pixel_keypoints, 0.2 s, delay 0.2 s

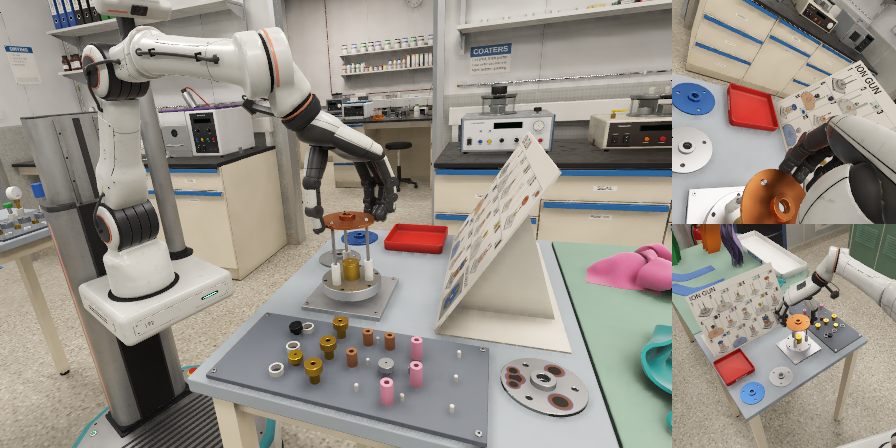R 19 -15 699, 8 95 30, 84 -23 49, 93, tips 21 10 177, 30 124 178, 6 124 178, -18 118 172, -39 120 155. Base. Camera 373, -7 -94 -33

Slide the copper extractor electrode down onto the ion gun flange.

R505416516488522522531502510t501518499i499488500m500493500r500500500 B500500500
